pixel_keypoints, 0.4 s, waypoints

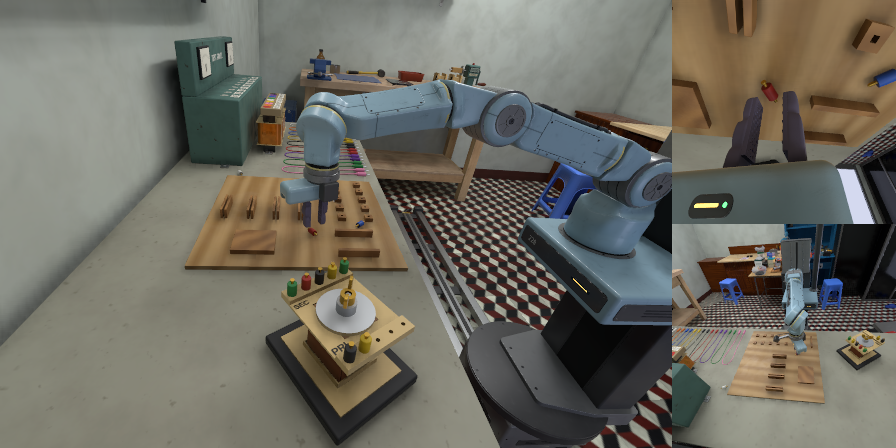R -35 -12 670, -7 86 51, 87 -20 45, 22. Base. Camera 377, 9 -86 -51

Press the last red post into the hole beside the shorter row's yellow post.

R485409502473494502491488502 B500500500
